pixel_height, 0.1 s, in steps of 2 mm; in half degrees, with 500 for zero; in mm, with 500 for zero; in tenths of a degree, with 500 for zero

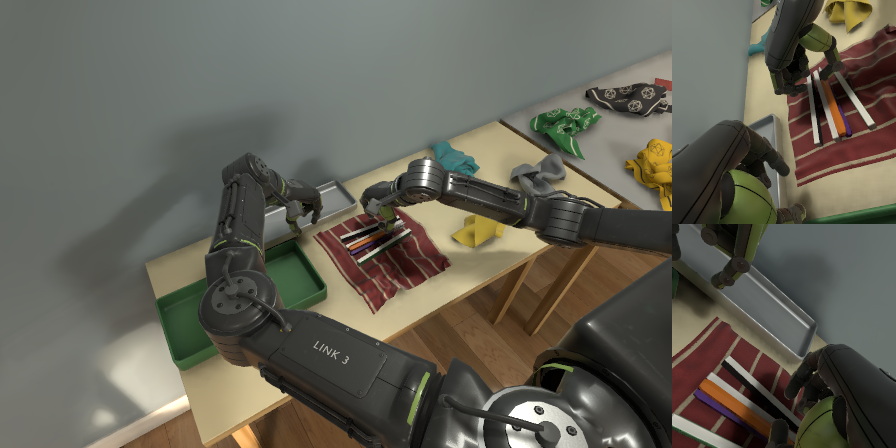R 80 682 627, 0 100 -2, -56 2 83, 11, tips 18 28 107, 17 66 107, 6 43 74, -10 40 66, -22 39 59. L -80 645 591, 0 100 -1, -70 0 -71, 17, tips 15 -25 124, 15 -71 126, 6 -44 74, -10 -40 66, -21 -39 60. Base. Camera 1515, -2 74 68, 100 2 0

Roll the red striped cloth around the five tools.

R378219419500490501501t500500500i500500500m500500500r500500500l500500500 L305224435500500500499t500500500i500500500m500500500r500500500l500500500 B500500500
